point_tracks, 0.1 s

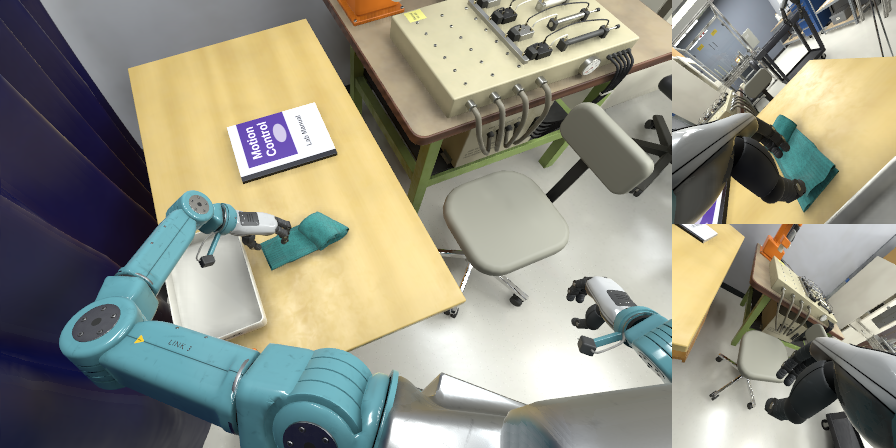R 464 164 717, 4 45 89, 19 -88 44, 31, tips 15 24 124, 21 70 125, 4 70 125. L -156 43 881, 9 43 90, -95 31 -5, 46, tips 15 -16 124, 21 -77 126, 4 -77 126. Base. Camera 1616, -3 -45 -89
0: (614.9, 289.8, 0.610)
1: (576.6, 321.2, 0.706)
2: (574.2, 295.2, 0.728)
3: (0.015, 0.024, 0.124)
4: (0.021, 0.070, 0.125)
5: (0.004, 0.070, 0.125)
10: (254.6, 219.0, 0.773)
11: (255.8, 245.6, 0.879)
12: (282.5, 236.9, 0.882)
13: (0.015, -0.016, 0.124)
14: (0.021, -0.077, 0.126)
15: (0.004, -0.077, 0.126)
base: (0.000, 0.000, 0.000)

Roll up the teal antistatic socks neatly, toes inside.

3: (0.015, 0.024, 0.125)
4: (0.021, 0.069, 0.126)
10: (255.0, 219.9, 0.776)
11: (256.2, 246.3, 0.882)
12: (282.8, 237.5, 0.885)
